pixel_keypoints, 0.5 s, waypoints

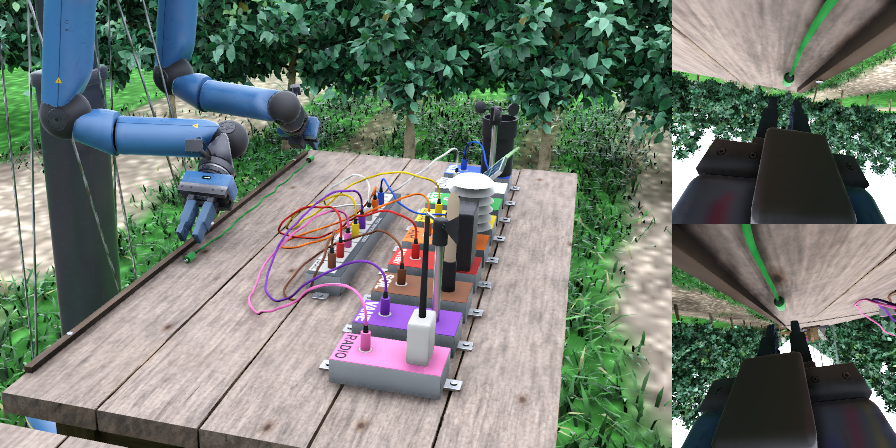R -260 16 1511, -24 80 -55, 96 12 -25, 20. L -67 -205 2131, 23 27 94, -96 -11 26, 20. Base. Camera 582, 1 -94 -34

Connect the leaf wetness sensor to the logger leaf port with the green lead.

R377459507346536507366540507 L460371505465396505480398505 B500500500
